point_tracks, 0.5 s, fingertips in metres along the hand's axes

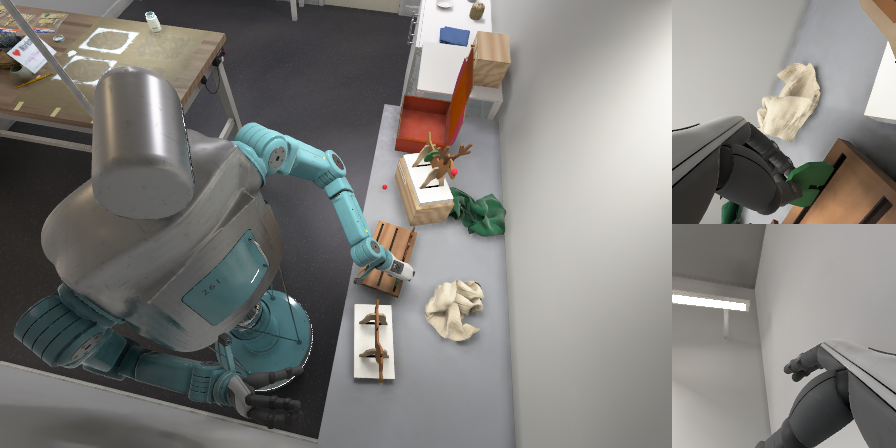R -73 299 612, 99 -15 5, 7 11 -99, 96, tips 15 -12 123, 21 106 124, 4 106 125. L 212 163 1107, 18 19 96, -92 -30 24, 1, tips 15 -38 124, 21 -53 125, 5 -54 126. Base. Camera 1108, 1 -50 -86
0: (228.8, 398.4, 0.606)
1: (296.4, 369.8, 0.669)
2: (293.1, 408.0, 0.554)
3 thumb: (0.015, -0.012, 0.123)
4 index: (0.021, 0.106, 0.124)
5 middle: (0.004, 0.106, 0.125)
10: (399.4, 270.4, 0.991)
11: (396.4, 271.4, 1.110)
12: (402.4, 273.5, 1.105)
13 thumb: (0.015, -0.038, 0.124)
14 index: (0.021, -0.053, 0.125)
15 middle: (0.005, -0.054, 0.126)
base: (0.000, 0.000, 0.000)

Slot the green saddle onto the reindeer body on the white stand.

0: (228.7, 398.3, 0.606)
1: (296.3, 369.7, 0.669)
2: (293.0, 407.9, 0.554)
10: (401.7, 267.0, 0.903)
11: (400.2, 271.3, 1.018)
12: (405.9, 275.1, 1.011)
13 thumb: (0.017, -0.055, 0.117)
14 index: (0.020, -0.042, 0.121)
15 middle: (0.005, -0.046, 0.123)
